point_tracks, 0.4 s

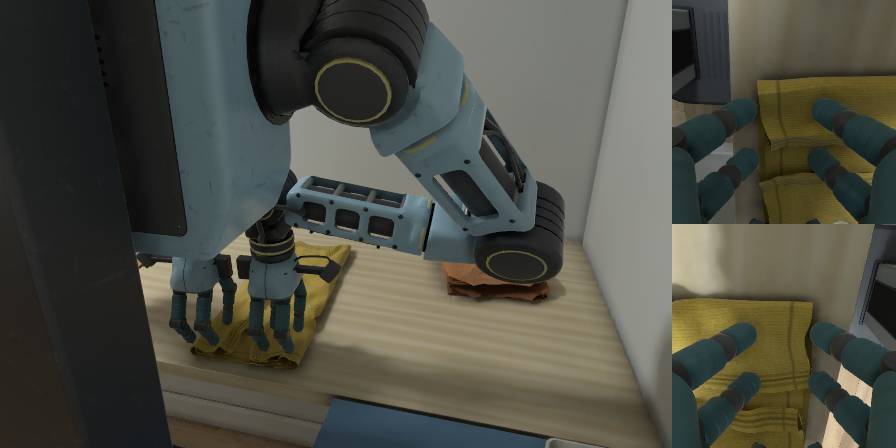R -80 159 716, 3 90 44, -21 43 -88, 32, tips 19 -24 131, 19 24 131, -19 24 131, -19 -24 131. L -192 153 737, 3 90 44, 21 -44 88, 32, tips 19 24 131, 19 -24 131, -19 -24 131, -19 24 131. Base. Camera 465, -2 -93 -38
0: (273.2, 260.7, 0.663)
1: (285.7, 320.8, 0.738)
2: (274.9, 343.0, 0.693)
3: (0.019, -0.024, 0.131)
4: (0.019, 0.024, 0.131)
5: (-0.019, 0.024, 0.131)
6: (-0.019, -0.024, 0.131)
10: (195.4, 255.3, 0.685)
11: (215.3, 313.9, 0.760)
12: (200.2, 335.3, 0.714)
13: (0.019, 0.024, 0.131)
14: (0.019, -0.024, 0.131)
15: (-0.019, -0.024, 0.131)
16: (-0.019, 0.024, 0.131)
base: (0.000, 0.000, 0.000)

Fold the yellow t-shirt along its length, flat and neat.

0: (272.7, 261.3, 0.665)
1: (285.2, 321.2, 0.740)
2: (274.4, 343.4, 0.694)
10: (195.3, 255.1, 0.685)
11: (215.2, 313.7, 0.760)
12: (200.1, 335.2, 0.714)
